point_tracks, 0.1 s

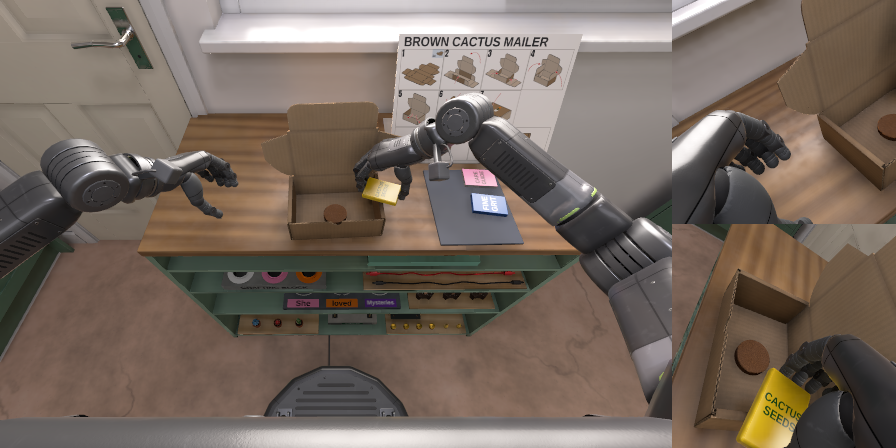R 98 -73 656, 0 56 83, -95 -26 17, 70, tips 15 4 125, 21 90 125, 4 90 125, -13 89 122, -28 86 110. L -213 -52 585, 34 51 79, -19 86 -47, 56, tips 15 -12 124, 21 -82 125, 4 -83 125, -12 -83 122, -28 -84 109. Base. Head 0 55. Camera 1400, 0 -55 -83
0: (389.1, 145.7, 0.556)
1: (401.8, 194.0, 0.648)
2: (360.4, 183.8, 0.664)
3: (0.015, 0.004, 0.125)
4: (0.021, 0.090, 0.125)
5: (0.004, 0.090, 0.125)
6: (-0.013, 0.089, 0.122)
7: (-0.028, 0.086, 0.110)
10: (175.3, 152.0, 0.490)
11: (215.2, 212.5, 0.567)
12: (229.7, 179.6, 0.603)
13: (0.015, -0.012, 0.124)
14: (0.021, -0.082, 0.125)
15: (0.004, -0.083, 0.125)
16: (-0.012, -0.083, 0.122)
17: (-0.028, -0.084, 0.109)
base: (0.000, 0.000, 0.000)
head: (-0.001, 0.960)

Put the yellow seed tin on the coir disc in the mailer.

0: (375.2, 145.3, 0.556)
1: (386.8, 190.4, 0.653)
2: (351.4, 186.7, 0.658)
3: (0.015, 0.019, 0.125)
4: (0.021, 0.082, 0.125)
5: (0.004, 0.084, 0.125)
6: (-0.012, 0.087, 0.122)
10: (175.4, 151.9, 0.490)
11: (215.2, 212.5, 0.567)
12: (229.7, 179.5, 0.603)
13: (0.015, -0.011, 0.125)
